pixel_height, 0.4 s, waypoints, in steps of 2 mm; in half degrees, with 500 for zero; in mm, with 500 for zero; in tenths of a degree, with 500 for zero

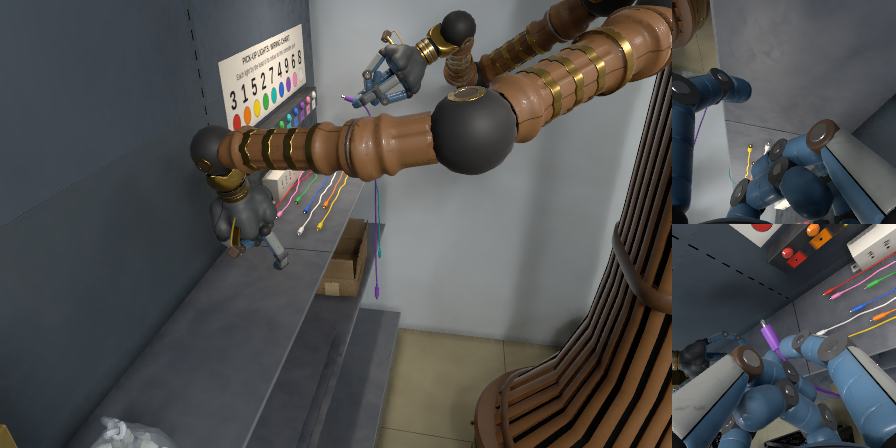R 40 325 1215, -84 53 -10, 53 84 -5, 0, tips 0 25 140, 8 0 177, 0 -23 100, -13 1 180. L -185 537 886, 9 92 38, -69 34 -64, 0, tips 0 -24 138, 54 0 179, 0 20 94, -55 0 179. Base. Camera 1641, -2 48 88, 100 5 0

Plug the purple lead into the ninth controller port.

R362107636502507493500t500509483i486500491m500499507r512499493 L259248552t500496493i500500500m500500504r500500500 B500500500
